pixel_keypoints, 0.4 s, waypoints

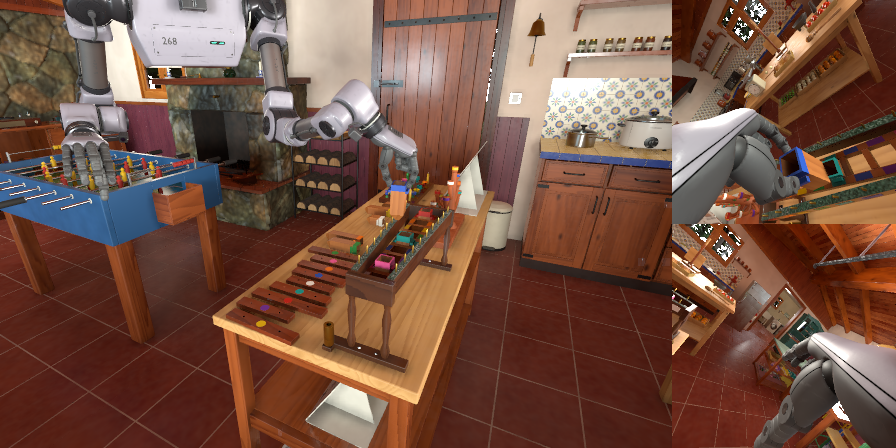R -473 -74 727, 25 97 -8, 54 -20 -82, 96, tips 15 -12 123, 26 105 124, 5 106 125, -16 106 122, -40 102 103. L 156 -103 872, 9 82 56, -98 -2 19, 17, tips 15 -24 124, 22 -68 126, 5 -44 64, -12 -43 58, -28 -39 52. Base. Camera 574, -1 -92 -38

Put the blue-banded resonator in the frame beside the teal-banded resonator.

R258362500269456501270432501t500500500r500500500 L565382454562455454571456454t501492499i499508498m500500500r500501501l500500500 B500500500
